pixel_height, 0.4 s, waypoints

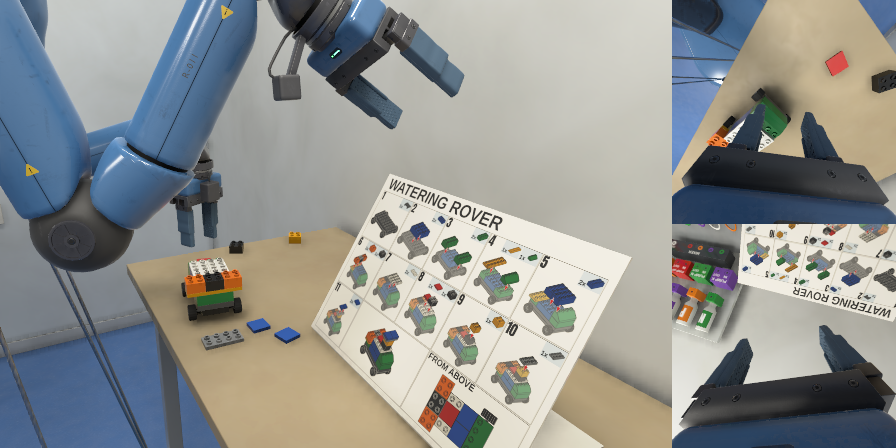R 94 38 567, 79 58 19, -49 44 75, 94. L -263 340 913, 0 100 -1, 49 1 87, 52. Base. Camera 449, 1 32 95, 100 -3 0

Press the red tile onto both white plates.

R417098410 L200225100501441501500 B500500500
